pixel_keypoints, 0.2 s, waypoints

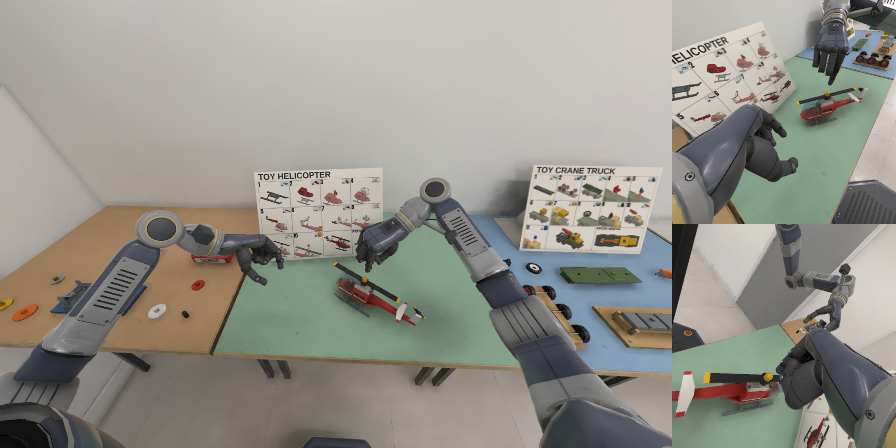R 83 111 568, -28 79 54, -86 3 -50, 0, tips 21 44 81, 17 48 125, 6 43 75, -10 40 66, -22 38 60. L -156 116 538, 44 83 35, -56 56 -62, 23, tips 16 -20 124, 15 -74 125, 7 -43 74, -10 -40 66, -21 -39 59. Base. Camera 601, 0 -77 -64

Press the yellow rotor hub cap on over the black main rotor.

R548510545533568519528568519t500500500i500500500m500500500r500499500l500500501 L406509499427582495442559504t500500500i500500500m500500500r500500500l501500499 B500500500
